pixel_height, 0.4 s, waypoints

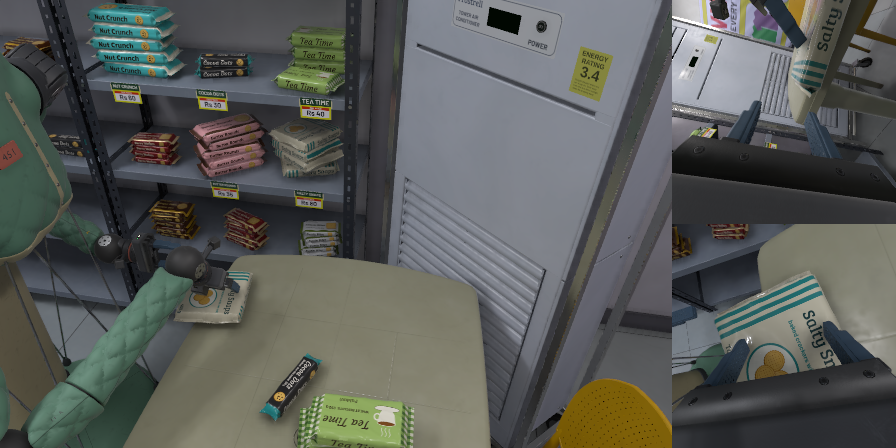R -317 957 1047, 14 82 56, 97 0 -24, 100. L -452 957 1168, 99 0 -17, 0 100 0, 59. Camera 1010, 0 58 81, 100 0 0

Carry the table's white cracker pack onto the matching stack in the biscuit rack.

R208277082524521508490 L177255053
